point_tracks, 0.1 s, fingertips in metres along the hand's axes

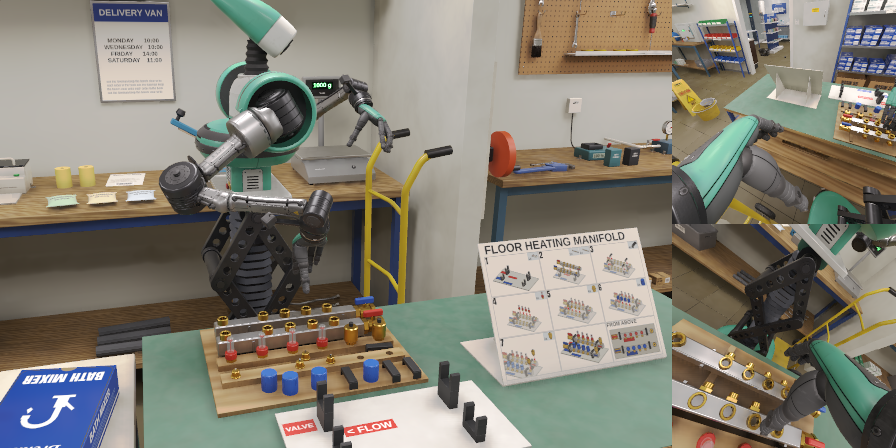R -79 127 1441, -2 96 28, -21 -28 94, 96, tips 15 -12 123, 21 106 124, 4 106 125, -13 107 122, -28 104 102. L 93 -238 1865, -26 95 -19, -86 -14 50, 96, tips 15 12 123, 21 -106 124, 4 -106 125, -13 -107 122, -28 -104 102. Base. Camera 724, 1 -95 -31
0: (301.4, 228.3, 1.408)
1: (305.2, 287.2, 1.387)
2: (297.2, 269.1, 1.496)
3 thumb: (0.015, -0.012, 0.123)
4 index: (0.021, 0.106, 0.124)
5 middle: (0.004, 0.106, 0.125)
6 ring: (-0.013, 0.107, 0.122)
7 little: (-0.028, 0.104, 0.102)
10: (376.1, 107.3, 1.888)
11: (349.3, 142.3, 1.894)
12: (383.4, 145.2, 1.836)
13 thumb: (0.015, 0.012, 0.123)
14 index: (0.021, -0.106, 0.124)
15 middle: (0.004, -0.106, 0.125)
16 ring: (-0.013, -0.107, 0.122)
17 little: (-0.028, -0.104, 0.102)
base: (0.000, 0.000, 0.000)

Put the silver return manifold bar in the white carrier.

0: (294.2, 224.3, 1.417)
1: (300.2, 282.6, 1.402)
2: (289.0, 263.8, 1.507)
10: (376.2, 107.3, 1.887)
11: (349.4, 142.3, 1.894)
12: (383.5, 145.2, 1.836)
